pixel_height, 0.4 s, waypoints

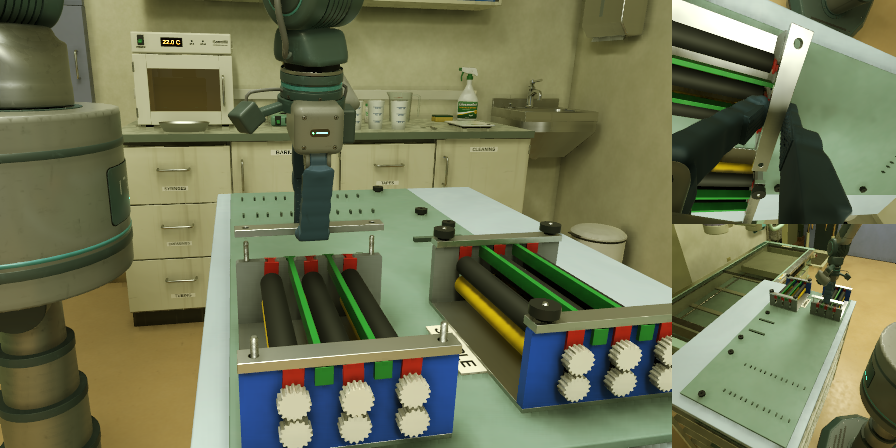R -29 170 578, -3 99 17, -19 -17 97, 19. Base. Camera 296, 0 28 96, 100 -1 0

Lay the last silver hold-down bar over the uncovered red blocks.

R308228121500500500481 B500500500
